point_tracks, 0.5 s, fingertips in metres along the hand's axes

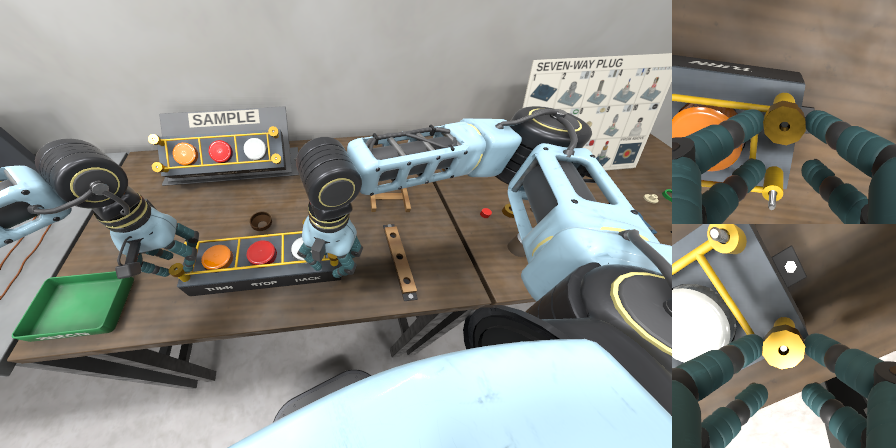R -10 70 483, 0 59 80, 93 30 -21, 23, tips 18 -19 131, 19 20 131, -19 20 131, -19 -19 131. L -306 70 482, 0 60 80, -97 19 -14, 24, tips 18 20 131, 19 -20 131, -19 -20 131, -19 20 131. Base. Camera 525, 0 -60 -80
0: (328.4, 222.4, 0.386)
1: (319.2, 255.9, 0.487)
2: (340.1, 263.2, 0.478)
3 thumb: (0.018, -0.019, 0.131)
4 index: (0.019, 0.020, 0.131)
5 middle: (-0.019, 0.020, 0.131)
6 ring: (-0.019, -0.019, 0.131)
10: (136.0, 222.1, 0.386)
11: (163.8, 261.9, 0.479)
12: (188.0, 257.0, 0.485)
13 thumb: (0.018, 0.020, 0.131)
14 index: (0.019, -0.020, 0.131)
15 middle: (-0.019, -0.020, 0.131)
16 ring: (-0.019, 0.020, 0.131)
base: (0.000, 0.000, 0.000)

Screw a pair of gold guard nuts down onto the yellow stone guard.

0: (333.3, 223.4, 0.384)
1: (326.8, 260.7, 0.481)
2: (340.2, 260.5, 0.481)
3 thumb: (0.018, -0.009, 0.128)
4 index: (0.019, 0.004, 0.126)
5 middle: (-0.019, 0.004, 0.126)
6 ring: (-0.019, -0.003, 0.125)
10: (130.6, 223.3, 0.384)
11: (164.8, 264.2, 0.476)
12: (178.8, 257.0, 0.485)
13 thumb: (0.019, 0.012, 0.129)
14 index: (0.019, -0.007, 0.127)
15 middle: (-0.019, -0.008, 0.127)
16 ring: (-0.019, 0.008, 0.127)
